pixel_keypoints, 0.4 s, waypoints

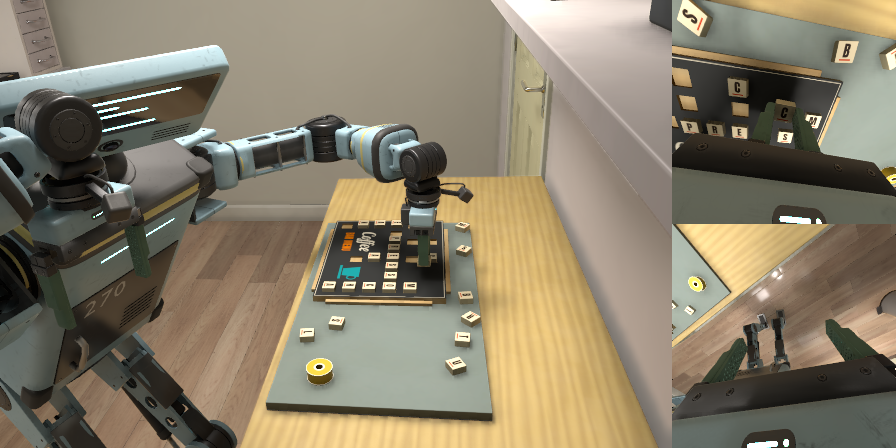R -279 81 727, 7 90 44, -47 42 -78, 110. L 186 67 1264, 7 91 42, -22 42 -88, 26. Base. Camera 1505, -7 -90 -44

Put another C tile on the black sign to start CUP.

R245464500 L591437577592513584592507566 B500500500
